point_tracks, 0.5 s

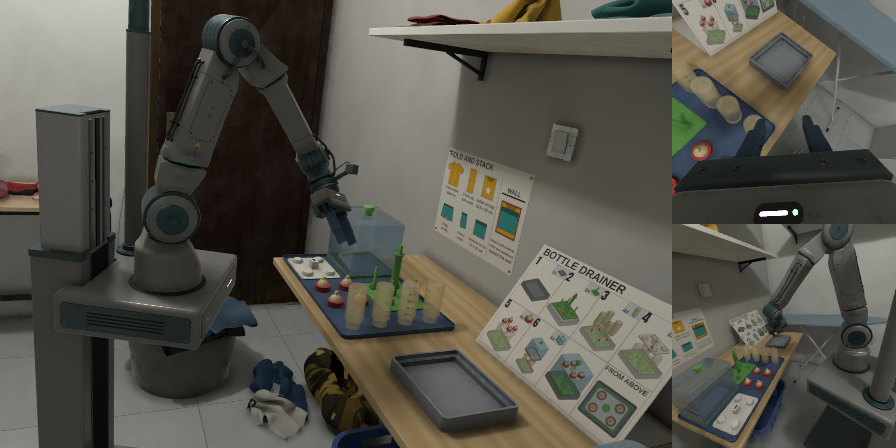R 24 35 1242, 37 89 -28, -43 -10 -89, 50. Base. Camera 625, 12 -95 -29
0: (326.7, 193.8, 1.276)
1: (350.9, 238.9, 1.274)
2: (338.6, 236.6, 1.211)
base: (0.000, 0.000, 0.000)

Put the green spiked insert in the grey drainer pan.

0: (342.8, 197.2, 1.360)
1: (365.6, 235.8, 1.399)
2: (362.7, 240.1, 1.330)
